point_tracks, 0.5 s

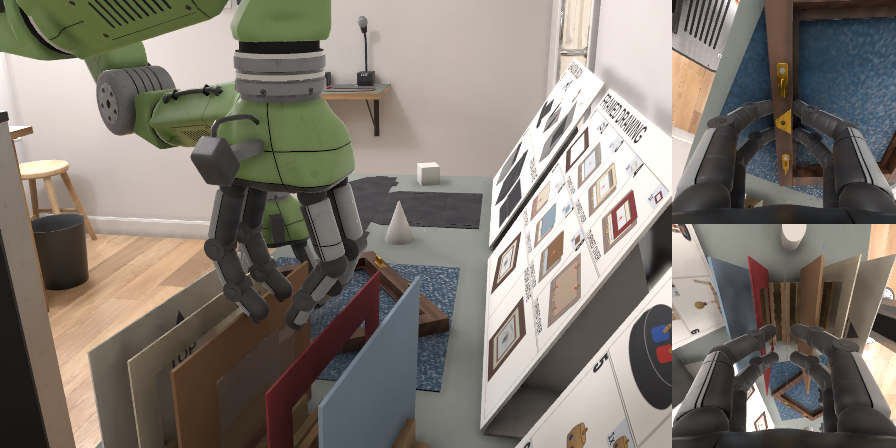R -36 54 470, 1 94 34, -92 -13 38, 14, tips 18 -15 147, 18 15 146, -18 15 146, -18 -15 146. L -74 105 821, 6 94 33, 96 -14 24, 15, tips 19 14 146, 18 -17 146, -18 -15 146, -18 19 147. Base. Camera 383, -4 -94 -33
0: (281.7, 136.9, 0.429)
1: (307.9, 299.8, 0.464)
2: (267.2, 291.7, 0.477)
3: (0.018, -0.015, 0.147)
4: (0.018, 0.015, 0.146)
5: (-0.018, 0.015, 0.146)
6: (-0.018, -0.015, 0.146)
10: (269.9, 216.8, 0.782)
11: (291.5, 301.8, 0.825)
12: (265.2, 306.4, 0.817)
13: (0.019, 0.014, 0.146)
14: (0.018, -0.017, 0.146)
15: (-0.018, -0.015, 0.146)
16: (-0.018, 0.019, 0.147)
base: (0.000, 0.000, 0.000)

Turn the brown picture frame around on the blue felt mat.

0: (282.2, 137.3, 0.429)
1: (308.2, 300.1, 0.464)
2: (267.6, 292.1, 0.477)
3: (0.018, -0.015, 0.146)
10: (273.1, 208.0, 0.824)
11: (286.8, 291.9, 0.861)
12: (272.7, 290.9, 0.866)
13: (0.018, -0.013, 0.131)
14: (0.018, 0.022, 0.123)
15: (-0.018, 0.022, 0.124)
16: (-0.018, -0.022, 0.122)
